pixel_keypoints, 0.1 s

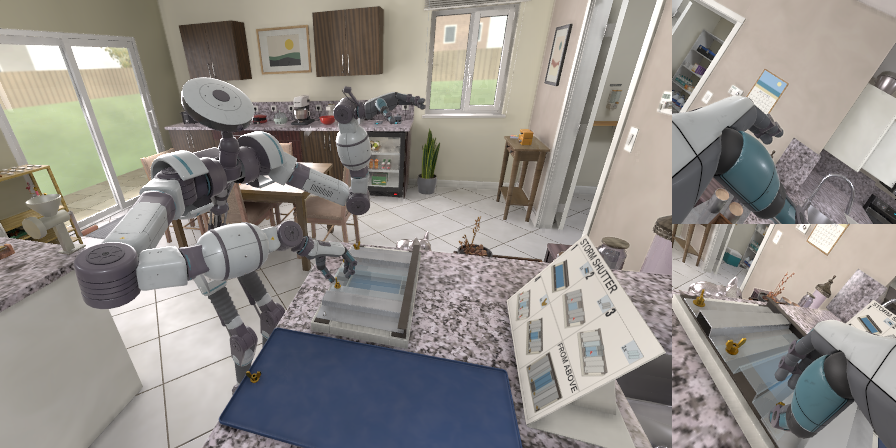R 9 173 1128, 27 84 47, 93 -35 10, 35, tips 21 31 153, 34 86 154, 9 86 154. L 253 -406 1186, 57 54 -62, -80 54 -27, 119, tips 21 14 152, 30 -130 154, 6 -130 154. Base. Camera 731, -5 -90 -44

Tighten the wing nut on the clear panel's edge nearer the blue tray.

R500530506500577505517565512t500496500i500503500m500503500 L547315500 B500500500
